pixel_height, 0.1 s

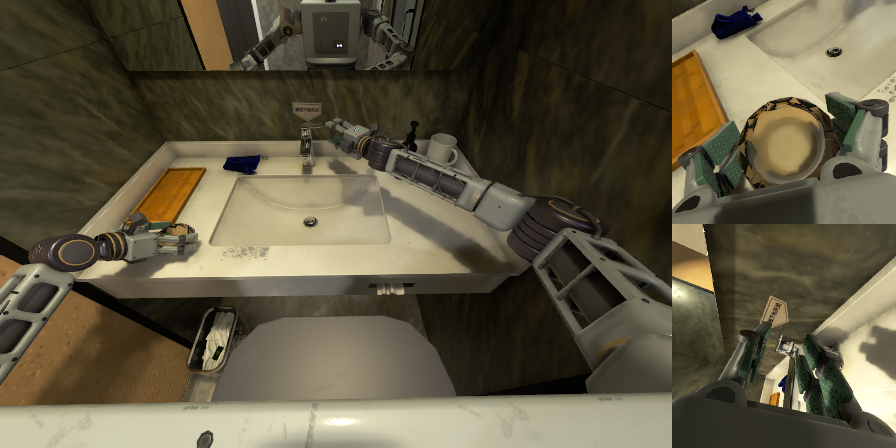R -2 364 746, -59 9 80, 13 99 -2, 44. L -456 513 410, 30 64 71, 92 0 -39, 103. Camera 541, 0 75 66, 100 0 0

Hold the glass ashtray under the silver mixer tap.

R334131176 L178233033500500500483
